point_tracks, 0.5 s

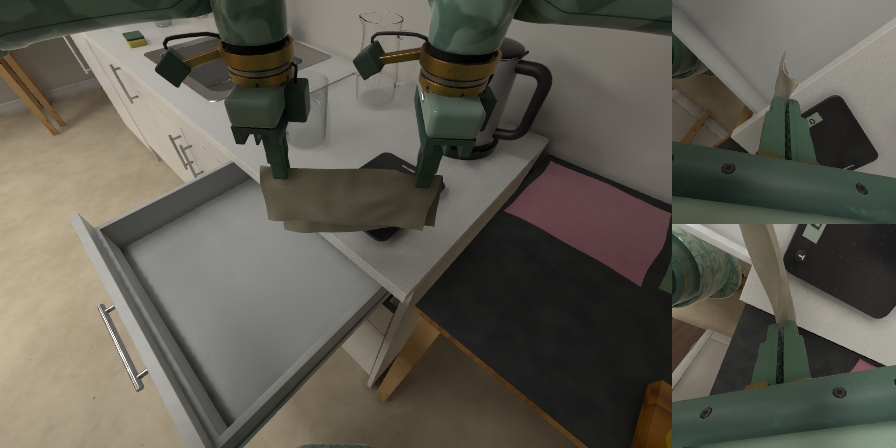R 115 -63 375, 1 63 77, 10 -77 63, 3. L -75 -76 385, 0 64 77, 10 -77 63, 2. Base. Head 0 50. Camera 1334, 0 -64 -77
0: (449.8, 82.6, 0.282)
1: (423.2, 180.8, 0.368)
2: (421.5, 169.3, 0.382)
10: (261.6, 74.2, 0.292)
11: (281.3, 161.3, 0.392)
12: (277.6, 171.8, 0.378)
base: (0.000, 0.000, 0.000)
head: (0.002, 0.873)

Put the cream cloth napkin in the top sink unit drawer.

0: (451.1, 82.8, 0.282)
1: (424.1, 181.6, 0.367)
2: (422.2, 168.9, 0.383)
10: (262.6, 74.1, 0.292)
11: (282.0, 161.0, 0.392)
12: (278.1, 172.2, 0.377)
base: (-0.005, 0.002, 0.173)
head: (0.003, 0.874)
